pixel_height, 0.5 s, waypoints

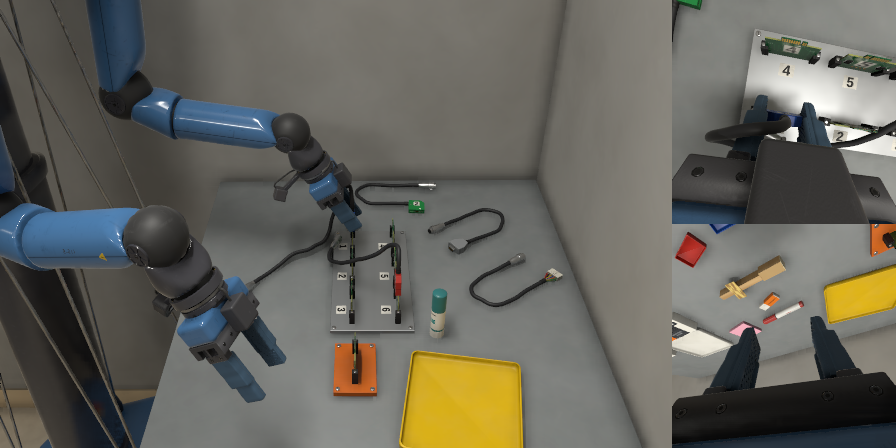R -109 666 612, 50 85 -18, 35 0 94, 54. L 16 794 1139, 51 86 -1, -2 1 -100, 35. Base. Camera 873, -1 58 82, 100 2 0

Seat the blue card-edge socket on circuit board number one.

R263373206500500500500 L352217079500500502465 B500500500
